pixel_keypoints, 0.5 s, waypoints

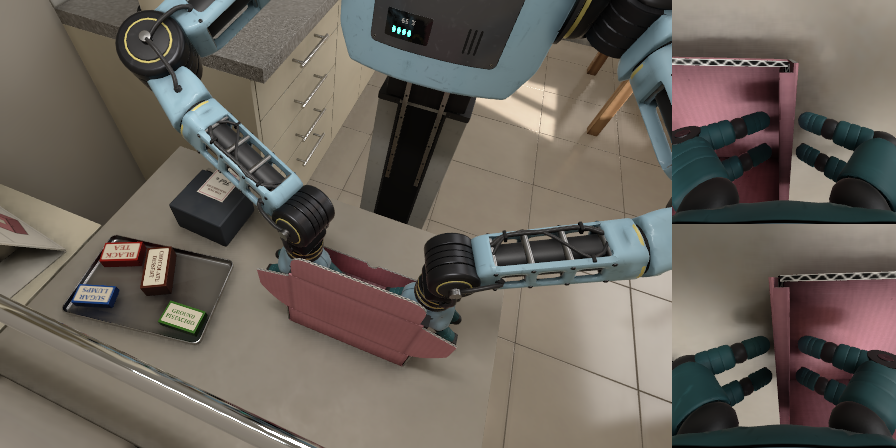R -57 117 706, -5 58 81, 92 34 -18, 23, tips 19 -20 109, 19 20 108, -19 20 109, -19 -20 109. L 138 183 671, -6 58 81, 93 33 -16, 24, tips 19 20 109, 19 -20 109, -19 -20 109, -19 20 109. Base. Camera 666, 5 -58 -81

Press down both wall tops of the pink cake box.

R468518436457565446481581444t500500500i500501500m500500499r500500500 L601587430595643440568627442t500501500i500500500m500500500r500500501 B500500500
